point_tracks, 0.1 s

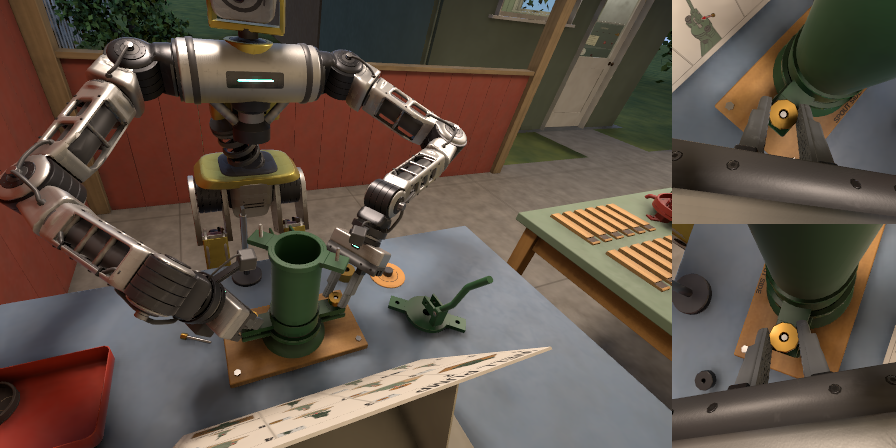R -153 162 579, 27 42 86, 77 44 -46, 27. L 0 139 639, -43 90 9, -78 -42 45, 27. Base. Camera 570, 11 -80 -58
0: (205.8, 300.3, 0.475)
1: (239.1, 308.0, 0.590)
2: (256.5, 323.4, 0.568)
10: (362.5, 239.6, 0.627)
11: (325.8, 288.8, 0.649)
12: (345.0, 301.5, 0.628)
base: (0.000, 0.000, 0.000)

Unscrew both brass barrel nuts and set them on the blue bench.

0: (220.3, 308.5, 0.467)
1: (242.8, 314.6, 0.581)
2: (253.1, 318.1, 0.577)
10: (349.3, 234.9, 0.637)
11: (329.6, 293.6, 0.641)
12: (339.5, 296.5, 0.638)
